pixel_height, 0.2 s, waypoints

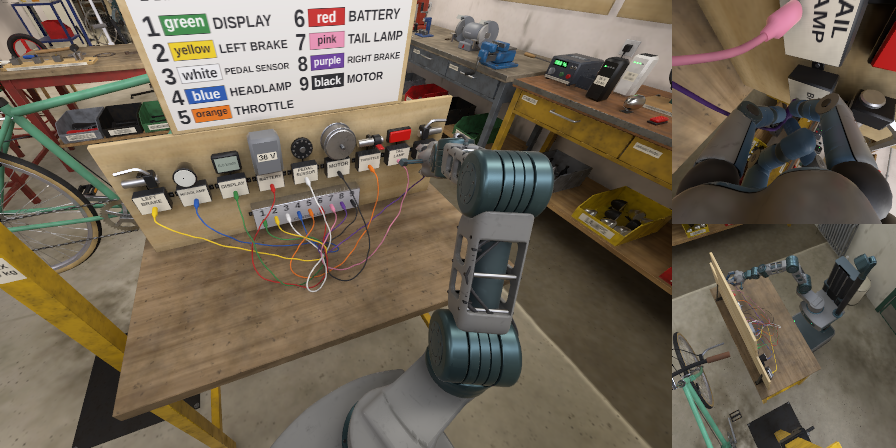R 313 481 810, 19 52 84, 65 -71 29, 3, tips 0 -10 157, 22 0 158, 0 12 157, 23 0 98. Base. Head -27 43. Camera 671, 0 69 73, 100 0 0

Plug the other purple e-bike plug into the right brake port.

R429158190500499500498t500501499i499500500m500499500r500500500 E501500
